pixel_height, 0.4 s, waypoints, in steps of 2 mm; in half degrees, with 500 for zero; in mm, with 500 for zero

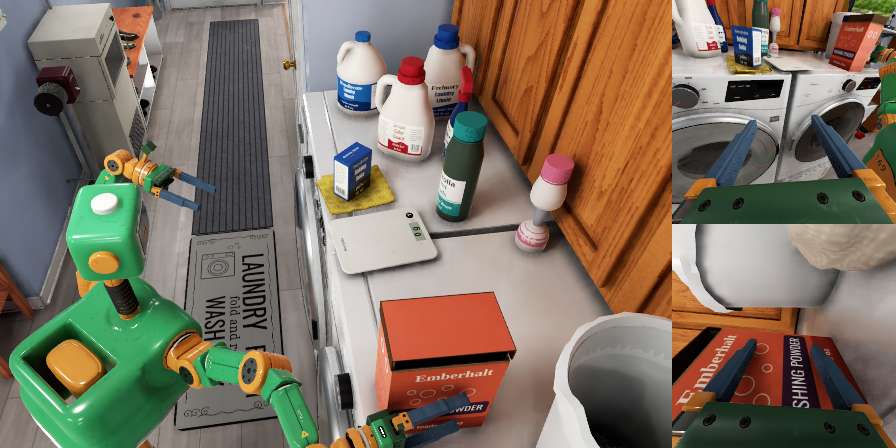R 180 772 360, 93 1 36, -1 100 0, 80. L -335 842 951, 92 26 -29, -24 -21 -95, 80. Camera 2240, 0 70 71, 100 1 0

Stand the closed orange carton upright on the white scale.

R446390734500498499500 L226200706475495508500
